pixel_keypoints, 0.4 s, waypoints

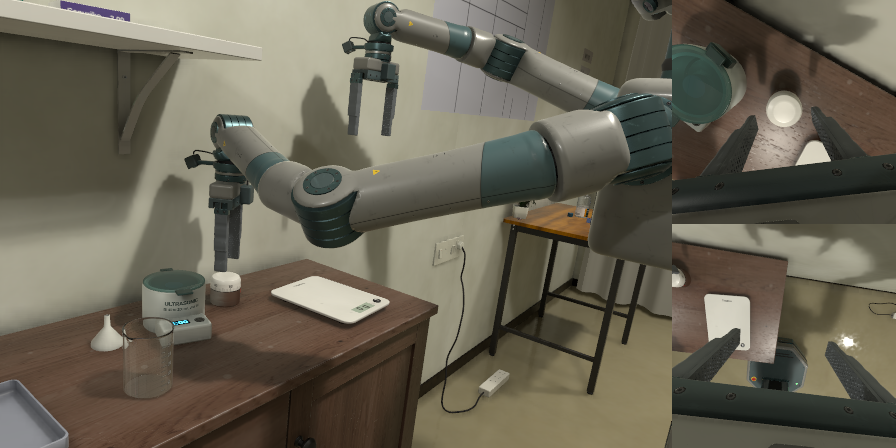R 84 -230 1244, -9 97 23, 64 -12 76, 128. L -225 73 1050, -9 97 23, 8 -22 97, 81. Camera 428, 9 -97 -23

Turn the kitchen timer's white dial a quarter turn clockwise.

R538284500515359500550360500 L393497509397569508383592509
